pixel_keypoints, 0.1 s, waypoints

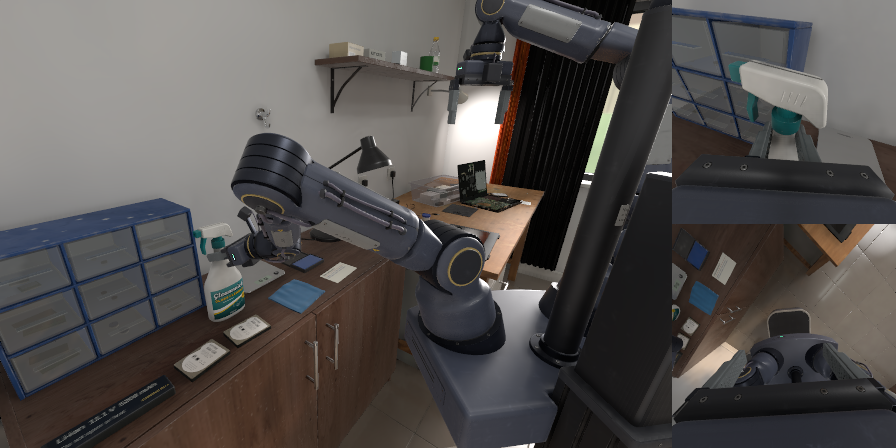R 332 -249 732, -1 93 36, 99 -4 12, 110. L -313 79 816, -88 19 43, 35 -33 87, 31. Camera 1333, 1 -93 -36

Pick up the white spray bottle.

R644261509607341504655346520 L419520491386529475382534508
